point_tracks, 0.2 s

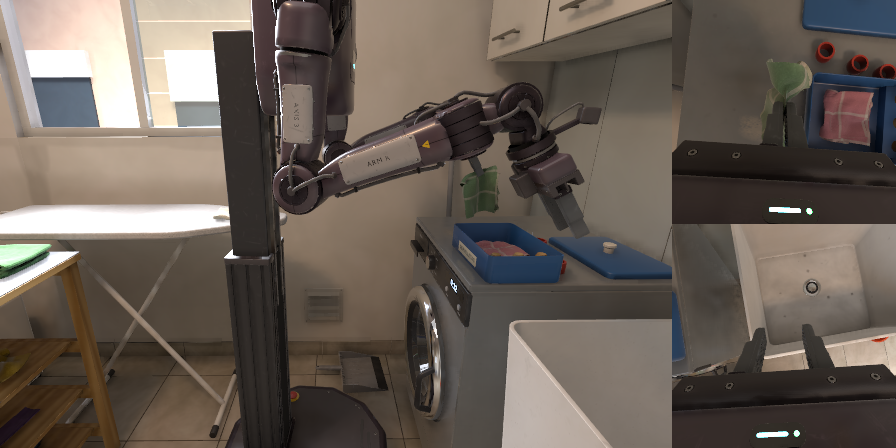R 372 2 568, 52 84 14, -10 22 -97, 41. L 449 -165 1122, 51 81 30, 3 33 -94, 2. Base. Camera 407, 0 -95 -30
0: (536.1, 158.6, 0.551)
1: (559.2, 220.1, 0.598)
2: (579.8, 228.7, 0.539)
10: (462.2, 136.9, 1.087)
11: (479.2, 171.1, 1.112)
12: (476.3, 169.8, 1.133)
base: (0.000, 0.000, 0.000)

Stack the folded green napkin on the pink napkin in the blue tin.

0: (535.9, 158.5, 0.551)
1: (559.1, 219.9, 0.598)
2: (579.6, 228.6, 0.539)
10: (466.3, 139.7, 1.058)
11: (483.7, 175.1, 1.080)
12: (481.0, 174.0, 1.099)
